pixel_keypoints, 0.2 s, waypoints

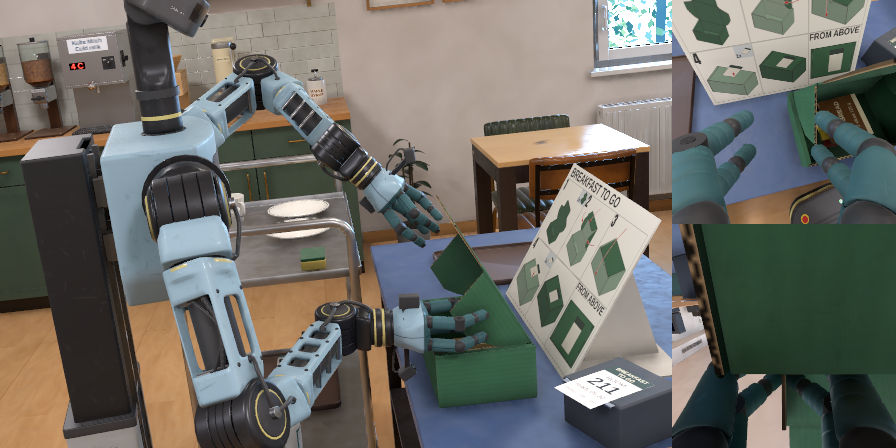R 221 155 1315, 100 -4 -2, 1 -30 95, 0, tips 18 -6 130, 19 7 130, -19 7 131, -19 -6 130. L 166 6 1539, 75 65 6, -18 30 -94, 55, tips 19 36 131, 19 -35 131, -19 -36 131, -19 36 131. Base. Camera 1511, -10 -96 -27

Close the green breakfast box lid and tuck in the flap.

R564652500641652500639644500t500515493i500481490m500477486r500520488 L550410512589493508599471508t500500500i500500500m500500500r500500500 B500500500
